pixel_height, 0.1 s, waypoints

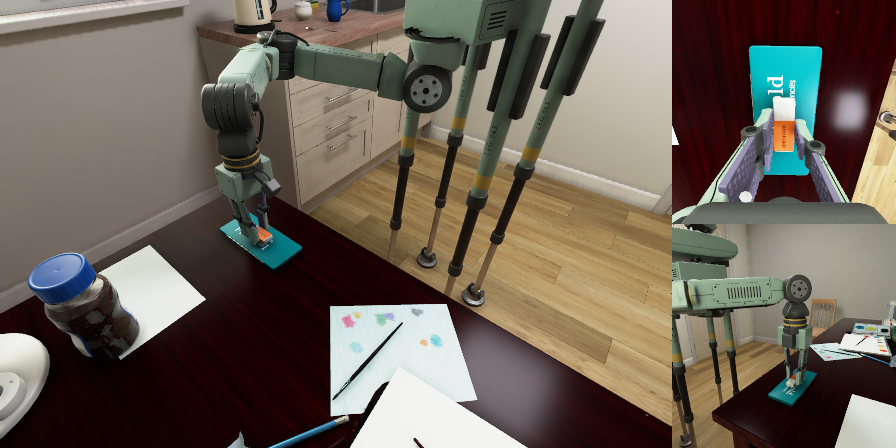R -166 451 515, 0 100 0, 65 0 76, 23. Camera 491, -1 65 76, 100 1 0

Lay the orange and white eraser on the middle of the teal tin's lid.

R256228033500501500478
